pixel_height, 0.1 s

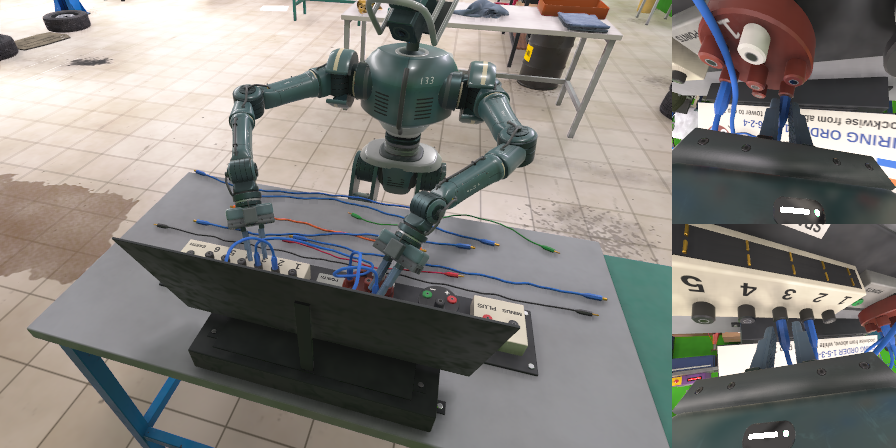R -189 677 675, 18 73 -66, 96 0 26, 24. L 96 665 562, -51 70 -50, 70 0 -71, 14. Base. Camera 779, 0 65 76, 100 -1 0

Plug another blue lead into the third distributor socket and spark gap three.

R256255101500500500500 L377293095501500499486 B500500500
